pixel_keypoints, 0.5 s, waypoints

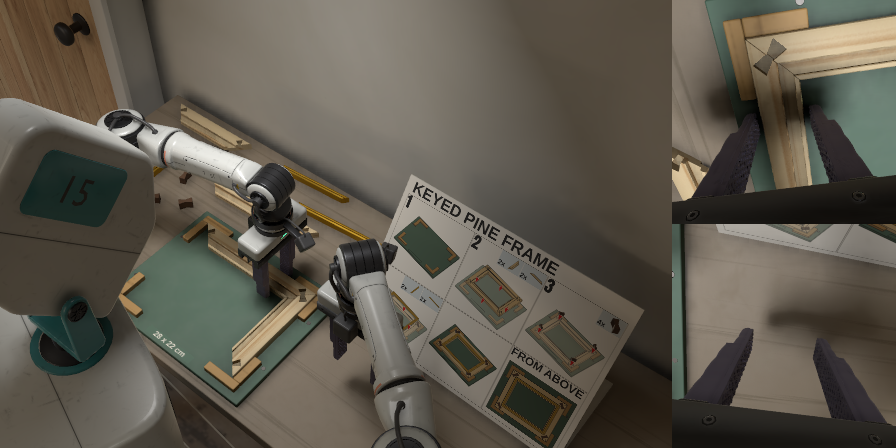R 36 225 1309, 1 66 75, 78 47 -42, 64. L -114 102 1502, -4 63 78, -63 59 -50, 54. Base. Camera 2071, -1 -66 -75

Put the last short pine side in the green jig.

R522642500501683500542727500 L435507490421588489451546493 B500500500
